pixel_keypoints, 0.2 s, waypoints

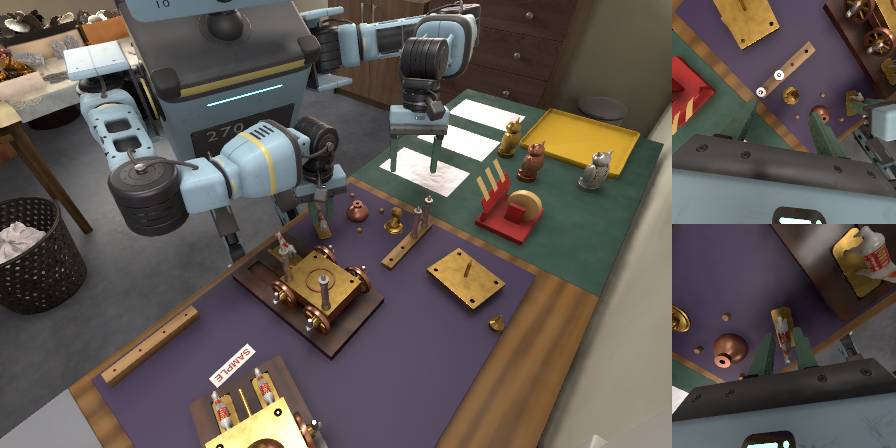R -34 -18 848, 3 71 70, -95 25 -21, 26. L 164 -123 768, 1 87 49, -100 -4 9, 72. Base. Camera 1399, -3 -71 -70

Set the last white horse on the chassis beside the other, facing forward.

R481430507494488506475494506 L582326499552411499599413498 B500500500
